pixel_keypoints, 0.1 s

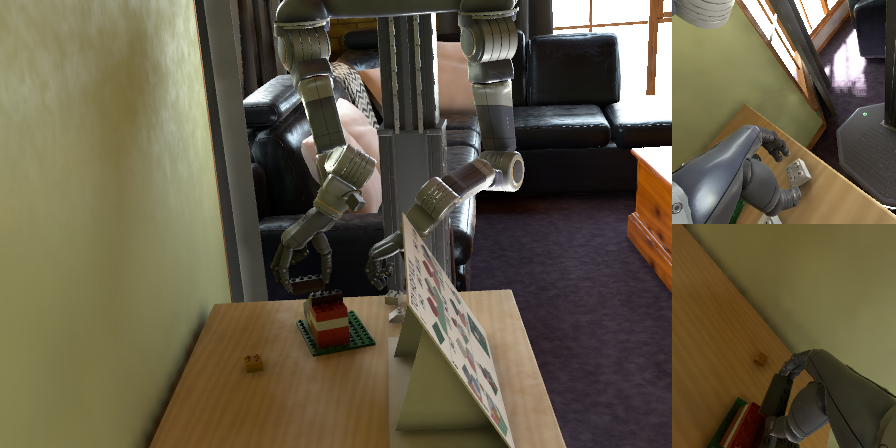R -57 108 1648, 7 94 32, -96 15 -22, 57, tips 15 11 125, 24 83 125, 7 83 125, -10 43 56, -22 41 51. L 126 130 1858, 8 94 33, 89 8 -44, 44, tips 15 -17 124, 23 -77 125, 6 -76 125, -10 -40 66, -22 -39 60. Base. Camera 777, -8 -94 -32

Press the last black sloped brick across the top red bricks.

R478492503499576502468584504t503536492i498480497m499482496r500500500l501499501 L553510500571590499542585501t500500500i500500500m500501500r500500499l501500499 B500500500
